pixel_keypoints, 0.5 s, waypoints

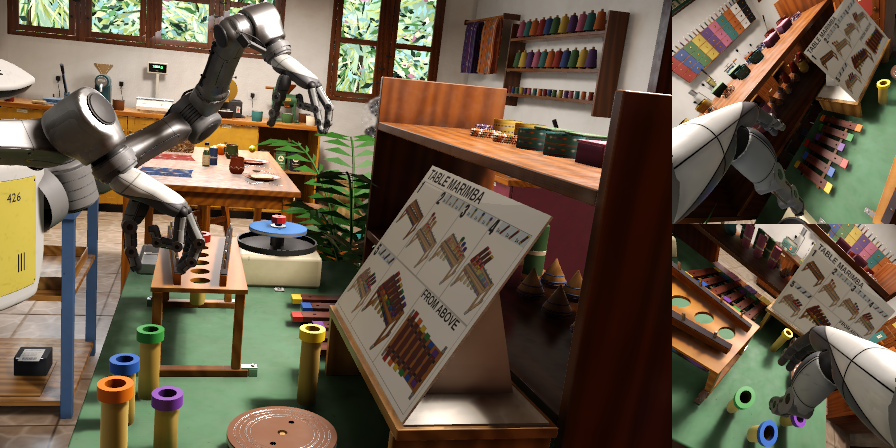R -266 57 1022, -9 97 22, 98 4 21, 50, tips 13 18 134, 26 84 136, 7 84 135, -11 43 72. L -86 -215 1457, -10 97 21, -94 -15 29, 104, tips 9 10 133, 26 -112 135, 7 -113 135, -11 -43 71. Base. Camera 521, 9 -97 -21

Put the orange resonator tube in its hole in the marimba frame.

R301483369270612376327618368t500499500i500500500m500501500r500500500 L464265500433345500486355500i499500500r500500500
